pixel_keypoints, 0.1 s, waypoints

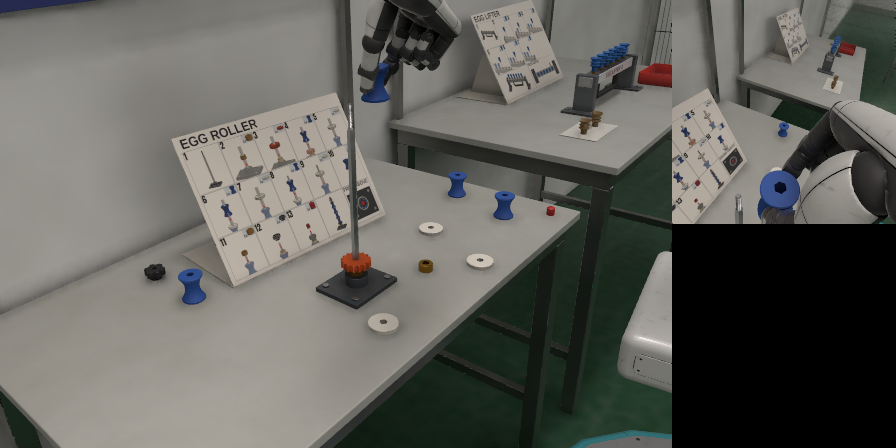R 64 -224 937, -30 70 64, 60 -38 71, 11, tips 21 43 176, 22 87 178, 9 64 89, -15 61 79, -31 60 72. Base. Camera 617, -5 -89 -44

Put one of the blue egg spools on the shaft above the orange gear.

R557169515526280518533275509t502517495i503483494m500499500r500501500l501500500 B501500500
